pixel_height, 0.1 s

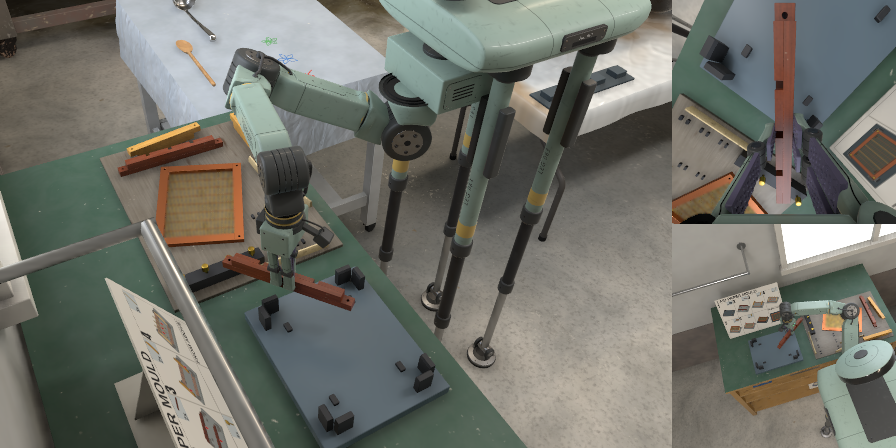R -55 867 750, 1 100 1, -37 1 -93, 19. Base. Camera 990, 3 70 71, 100 -4 0

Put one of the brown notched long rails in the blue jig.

R293302121499537501481 B500500500
